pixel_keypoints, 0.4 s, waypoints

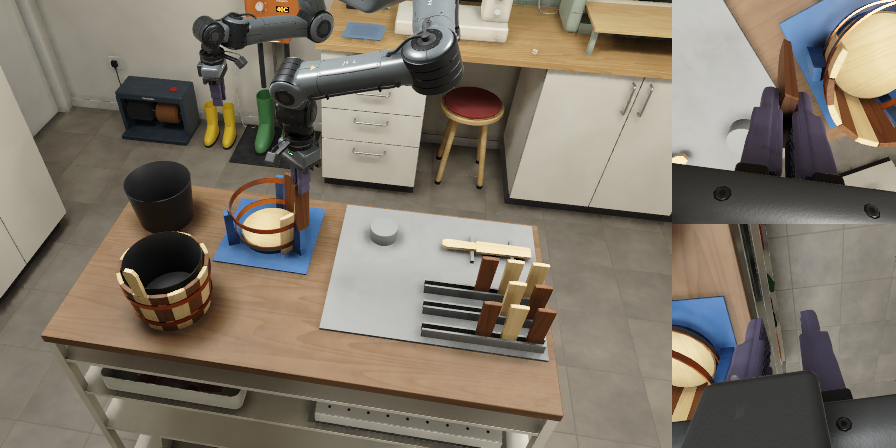R -348 -373 1646, -1 72 69, 9 -69 72, 25. L -83 -90 1308, -1 72 69, -67 -52 53, 10. Base. Camera 1155, 1 -72 -69

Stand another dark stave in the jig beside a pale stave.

R377257500 L425359527429416525430424526 B500500500
